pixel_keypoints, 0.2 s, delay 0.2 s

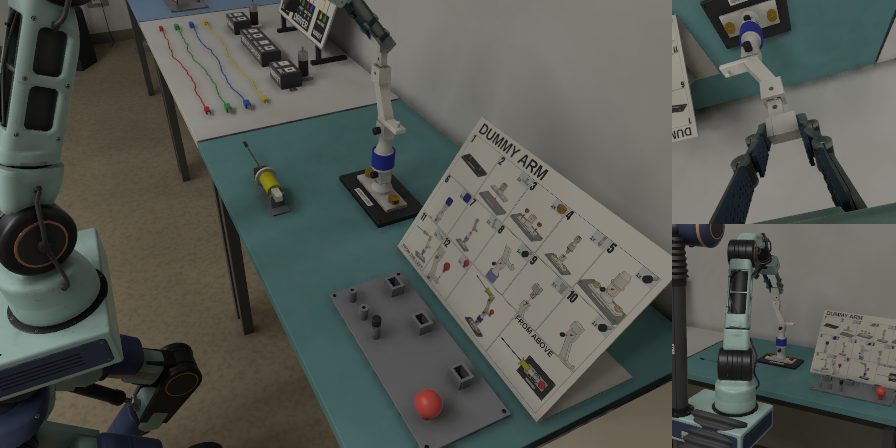R 82 -358 999, 59 43 68, -41 -56 72, 37. Base. Camera 716, 0 -77 -64

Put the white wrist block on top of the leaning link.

R506156503548230507536218500 B500500500
